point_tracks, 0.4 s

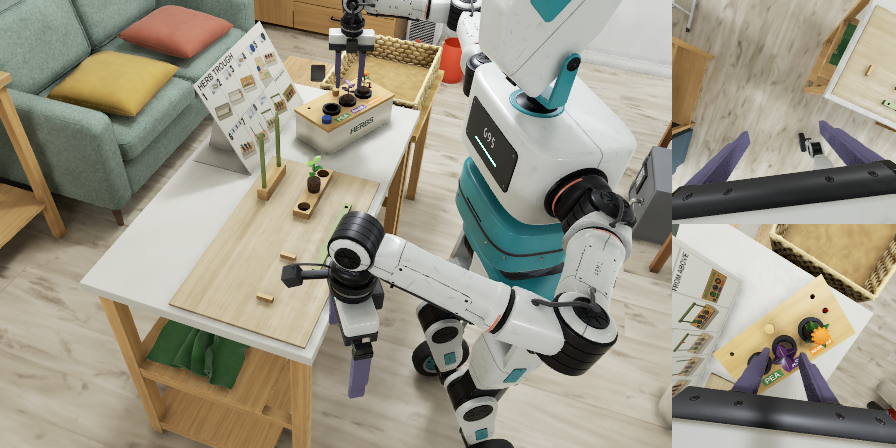R 38 -428 1729, -4 72 70, 100 2 4, 54. L 16 206 913, -4 71 70, -22 -69 69, 128. Base. Camera 1874, 4 -71 -70
0: (350.1, 45.8, 1.646)
1: (335.5, 82.2, 1.728)
2: (359.7, 82.9, 1.731)
10: (349.1, 305.5, 0.829)
11: (334.9, 314.1, 0.964)
12: (356.1, 392.2, 0.862)
base: (0.000, 0.000, 0.000)

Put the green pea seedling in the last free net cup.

0: (348.5, 32.6, 1.586)
1: (333.4, 70.9, 1.668)
2: (358.5, 71.6, 1.671)
10: (349.0, 305.5, 0.829)
11: (334.8, 314.1, 0.964)
12: (356.0, 392.2, 0.862)
